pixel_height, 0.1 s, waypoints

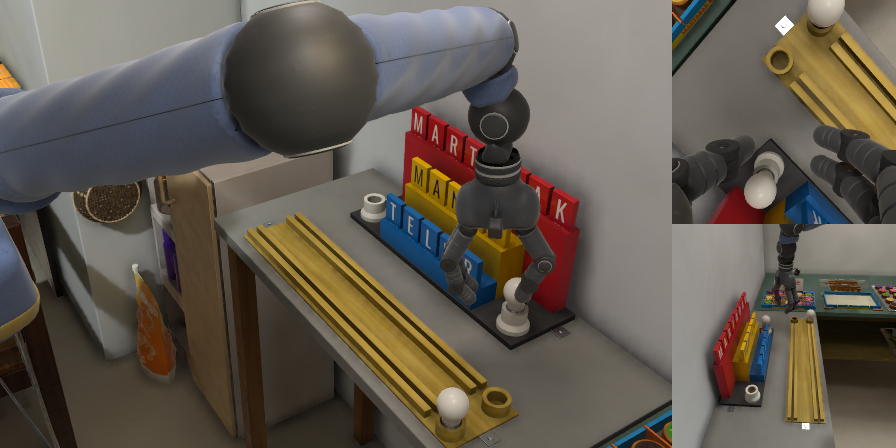R 226 703 915, 8 99 -6, -96 9 25, 52, tips 0 -38 176, 15 36 178, -15 36 178. Camera 841, 0 54 84, 100 0 0

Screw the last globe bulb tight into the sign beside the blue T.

R493292138500490500499t500501500i500501500m500500500
